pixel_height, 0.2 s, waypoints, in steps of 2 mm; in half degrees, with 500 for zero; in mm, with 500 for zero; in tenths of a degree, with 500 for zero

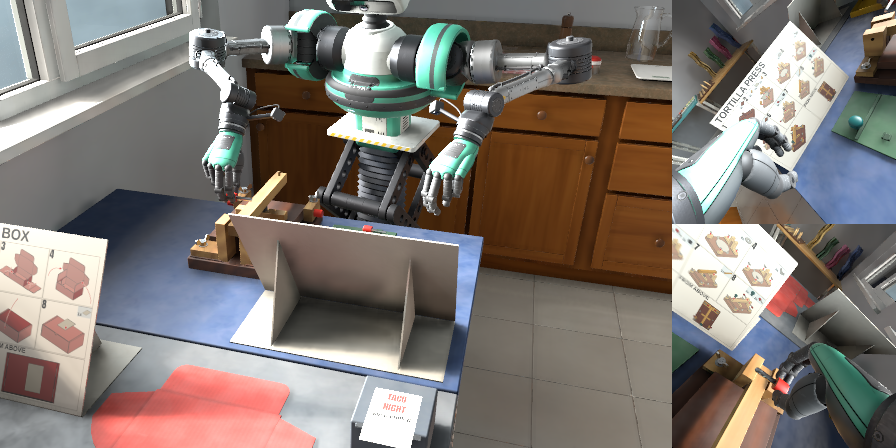R -233 610 1309, 0 100 0, -26 0 -97, 14, tips 15 32 124, 23 62 125, 6 61 125, -10 42 56, -22 42 51. L 218 576 1193, 0 100 -1, 68 0 73, 30, tips 15 -24 124, 24 -69 125, 6 -69 126, -10 -40 66, -22 -39 59. Base. Camera 1542, 0 46 89, 100 0 0

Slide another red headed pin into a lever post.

R207198462500502500486t502519494i500492497m500491496r500500500l501499501 L439203483500500500501t500500500r500500499l500500500 B500500500
